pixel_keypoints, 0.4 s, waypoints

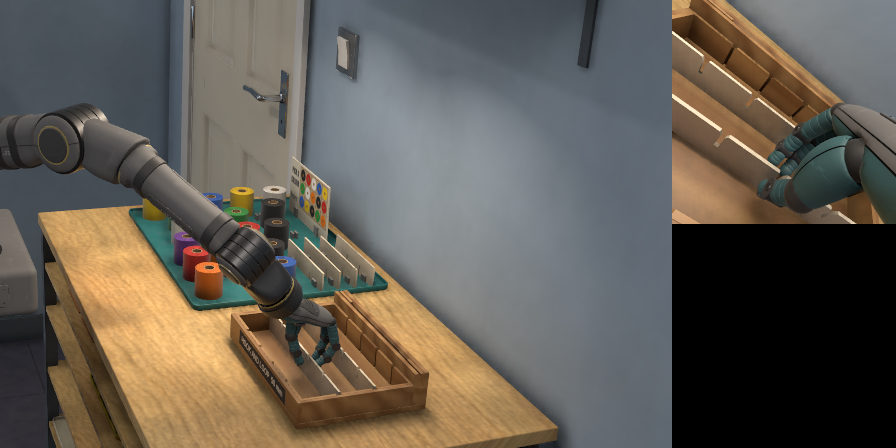R -40 195 1640, -8 88 47, 95 -7 31, 13, tips 13 26 105, 18 52 105, 3 53 106. Base. Camera 803, 7 -93 -35

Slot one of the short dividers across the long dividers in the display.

R481553502463660501487656502t500500500i500501500m500500500 B500500500
